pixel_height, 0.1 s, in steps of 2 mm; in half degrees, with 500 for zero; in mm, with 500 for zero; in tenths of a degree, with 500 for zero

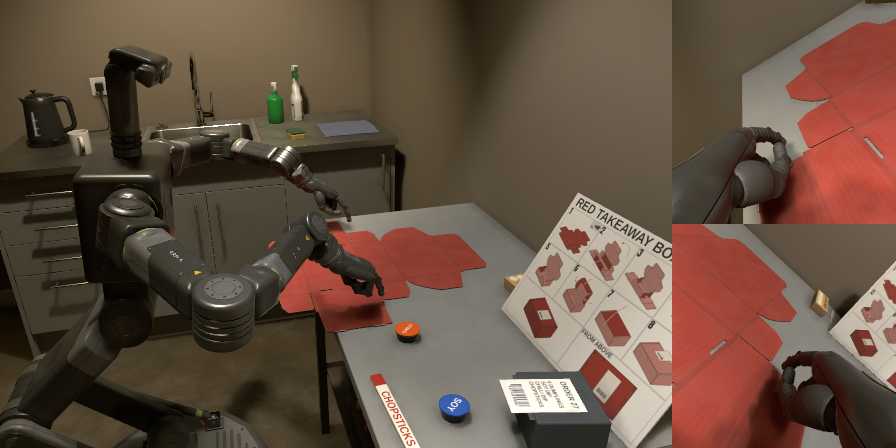R 28 647 1048, 3 100 1, 96 -3 28, 0, tips 32 78 94, 29 108 122, 5 40 64, -10 38 59, -22 37 54. L -44 649 1507, 7 99 -14, -96 3 -27, 0, tips 33 -78 94, 29 -108 122, 5 -40 64, -9 -37 59, -22 -38 54. Base. Camera 1530, -1 40 92, 100 3 0

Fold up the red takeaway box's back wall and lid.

R349289452497492511500t500500500i500502500m500499500r499500500l500500500 L331214449480495506500i500498500m500501501r500500500l500500501 B500500500
